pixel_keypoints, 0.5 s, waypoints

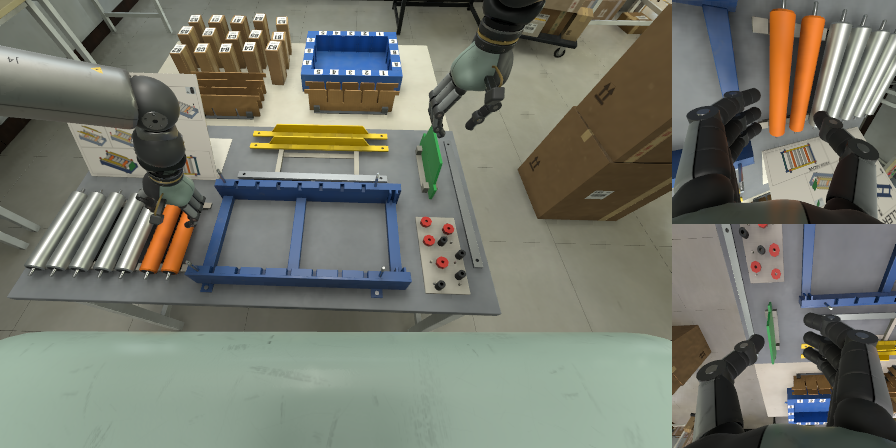R 241 -204 531, 0 49 87, -100 0 0, 45, tips 0 -32 145, 23 31 146, 0 31 146, -23 31 146. L -391 -29 639, -38 46 80, -92 -22 -31, 62, tips 0 45 145, 23 -35 147, 0 -35 147, -23 -35 147. Base. Head 0 60. Camera 680, 0 -50 -87

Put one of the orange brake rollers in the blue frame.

R647256501635348501601347501t500500500i500500500m500500500r500500500 L345452556330484545360494544t500492499i500503500m500503500r500503500 B500500500
